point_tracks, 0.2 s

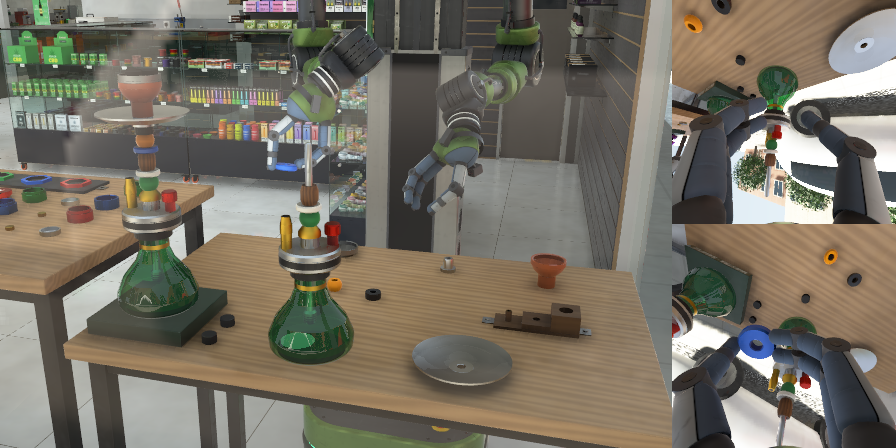R -64 -107 1286, -16 98 13, 96 13 25, 33, tips 0 -56 145, 12 -6 135, -12 -6 135. L 157 -38 1234, -54 84 -9, 54 26 -80, 37, tips 0 28 146, 12 -27 147, -12 -26 147. Base. Camera 1277, 0 -95 -31
0: (311.2, 101.3, 1.270)
1: (287.0, 163.6, 1.279)
2: (314.7, 167.8, 1.292)
3: (0.000, -0.056, 0.145)
4: (0.012, -0.006, 0.135)
5: (-0.012, -0.006, 0.135)
10: (457.8, 145.9, 1.245)
11: (433.4, 205.3, 1.211)
12: (412.8, 197.8, 1.256)
13: (0.000, 0.028, 0.146)
14: (0.012, -0.027, 0.147)
15: (-0.012, -0.026, 0.147)
base: (0.000, 0.000, 0.000)

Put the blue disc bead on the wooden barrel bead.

0: (319.8, 81.2, 1.204)
1: (298.4, 147.7, 1.215)
2: (319.3, 151.0, 1.224)
3: (0.000, -0.050, 0.146)
4: (0.012, -0.010, 0.132)
5: (-0.012, -0.007, 0.134)
10: (457.8, 145.9, 1.245)
11: (433.4, 205.3, 1.211)
12: (412.9, 197.9, 1.256)
